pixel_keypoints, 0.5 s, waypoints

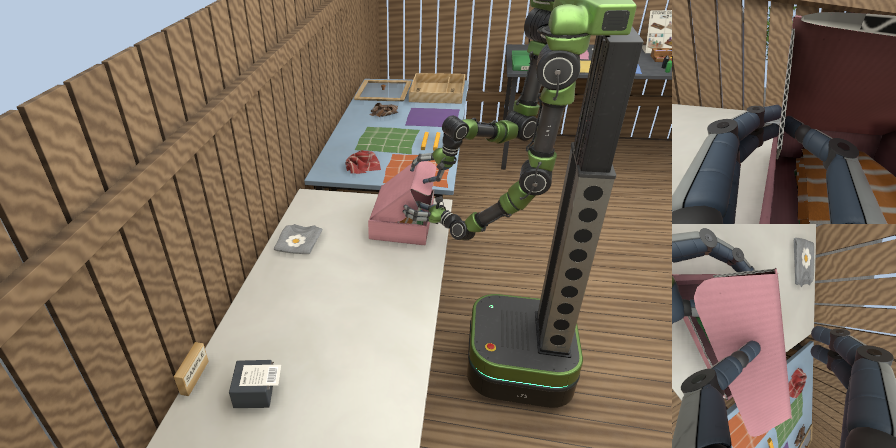R 330 -195 2052, -69 47 55, -68 -68 -27, 56, tips 0 -35 145, 12 38 146, -12 37 146. L 281 -64 2066, -97 -21 15, 25 -57 79, 0, tips 0 5 141, 12 -10 145, -12 -11 145. Base. Camera 1299, -7 -82 -56

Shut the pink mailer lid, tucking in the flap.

R607401502590437502575414501t500488501i500500500m500500500 L600484500t500490495i500507498m500508498 B500500500
